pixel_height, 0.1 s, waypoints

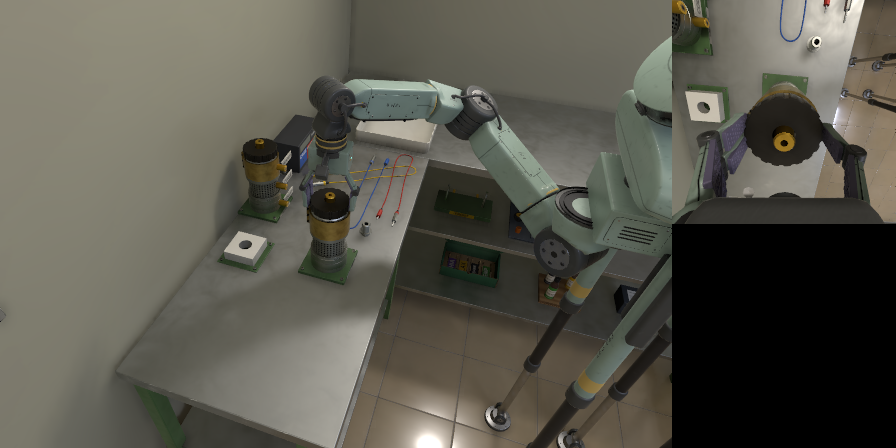R 2 622 780, 0 100 0, 97 0 -24, 89. Base. Camera 822, 2 66 75, 100 -3 0

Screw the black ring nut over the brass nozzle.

R329200199500535500490 B500500500
